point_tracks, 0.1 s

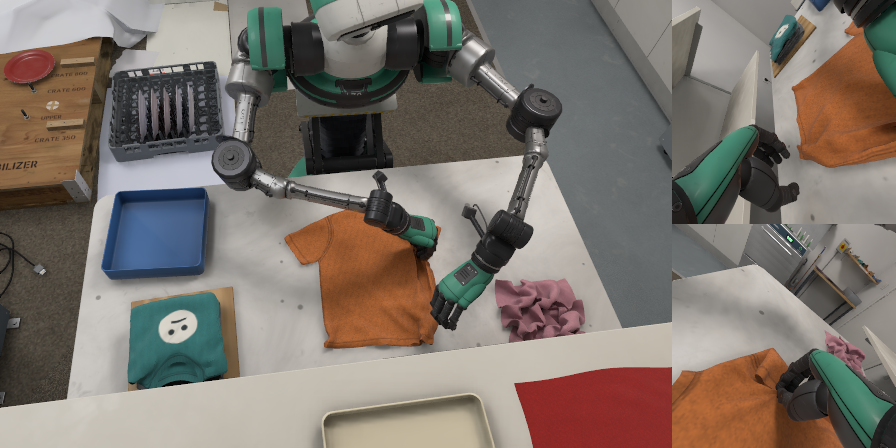R 195 49 1243, 2 53 85, 100 -9 3, 0, tips 16 48 120, 20 57 125, 4 54 123, -13 52 122, -28 55 110. L 245 180 1064, 11 73 67, 91 -35 23, 36, tips 15 -21 124, 21 -72 125, 4 -73 125, -13 -73 122, -27 -75 109. Base. Camera 1093, 2 -53 -85
0: (420.9, 216.4, 1.141)
1: (410.9, 243.5, 1.243)
2: (419.0, 242.7, 1.243)
3: (0.016, 0.048, 0.120)
4: (0.020, 0.057, 0.125)
5: (0.004, 0.054, 0.123)
6: (-0.013, 0.052, 0.122)
7: (-0.028, 0.055, 0.110)
10: (454.9, 270.8, 0.983)
11: (463.4, 303.9, 1.071)
12: (440.5, 314.3, 1.058)
13: (0.015, -0.021, 0.124)
14: (0.021, -0.072, 0.125)
15: (0.004, -0.073, 0.125)
16: (-0.013, -0.073, 0.122)
17: (-0.027, -0.075, 0.109)
base: (0.000, 0.000, 0.000)

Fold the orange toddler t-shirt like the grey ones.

0: (420.7, 216.0, 1.140)
1: (410.6, 243.1, 1.241)
2: (418.8, 242.4, 1.242)
3: (0.019, 0.067, 0.110)
4: (0.020, 0.039, 0.118)
5: (0.004, 0.049, 0.121)
7: (-0.028, 0.054, 0.110)
10: (454.9, 270.8, 0.983)
11: (463.3, 303.9, 1.071)
12: (440.5, 314.4, 1.058)
13: (0.015, -0.021, 0.125)
14: (0.021, -0.072, 0.126)
